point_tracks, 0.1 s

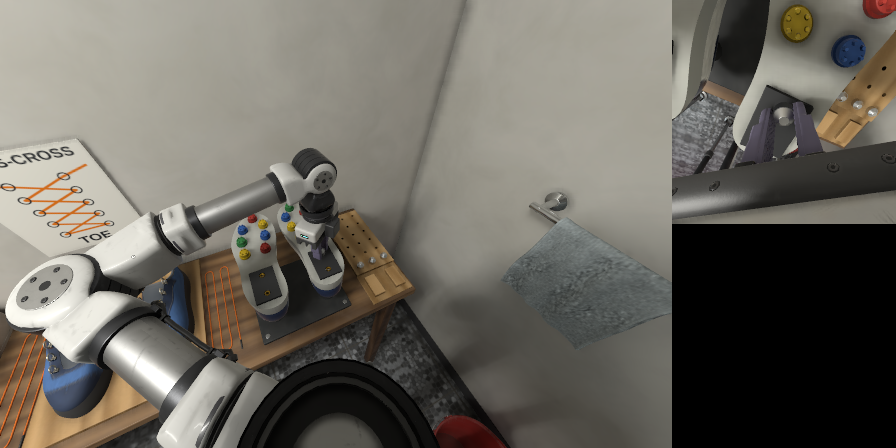R -38 63 587, 1 70 71, 43 -65 63, 21. Base. Camera 640, 0 -70 -72
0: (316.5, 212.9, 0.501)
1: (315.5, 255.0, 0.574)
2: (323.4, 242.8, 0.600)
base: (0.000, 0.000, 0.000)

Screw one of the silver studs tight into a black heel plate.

0: (315.9, 212.9, 0.503)
1: (313.6, 252.0, 0.581)
2: (324.2, 245.5, 0.595)
